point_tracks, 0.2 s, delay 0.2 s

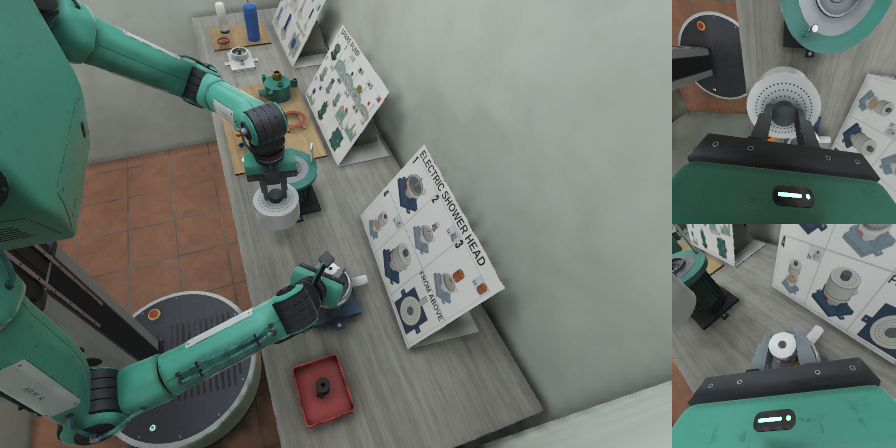R -7 106 894, 34 -26 90, 90 35 -24, 31. L -148 -74 909, -3 60 80, 98 -14 13, 33. Base. Camera 915, 3 -59 -81
0: (312.4, 288.3, 0.786)
1: (322.7, 263.2, 0.900)
2: (341.9, 271.3, 0.888)
10: (268.5, 155.9, 0.813)
11: (285.1, 191.2, 0.913)
12: (263.3, 193.9, 0.905)
base: (0.000, 0.000, 0.000)

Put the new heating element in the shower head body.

0: (312.1, 290.5, 0.795)
1: (327.8, 267.7, 0.906)
2: (335.7, 271.1, 0.901)
10: (268.4, 155.8, 0.812)
11: (278.2, 191.9, 0.910)
12: (270.0, 192.9, 0.907)
